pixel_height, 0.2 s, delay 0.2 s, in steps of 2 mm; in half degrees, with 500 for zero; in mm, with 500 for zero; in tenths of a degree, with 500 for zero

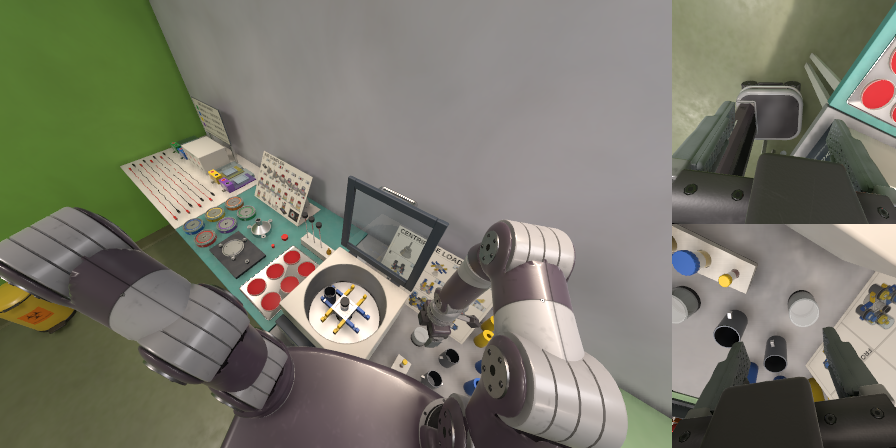R 294 761 243, 3 100 -1, 7 0 100, 75. L -424 672 202, -1 100 0, 43 0 90, 94. Base. Camera 1739, 0 73 68, 100 0 0

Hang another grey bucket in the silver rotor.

R447344460500519502500 L184334533500500500500 B500500500
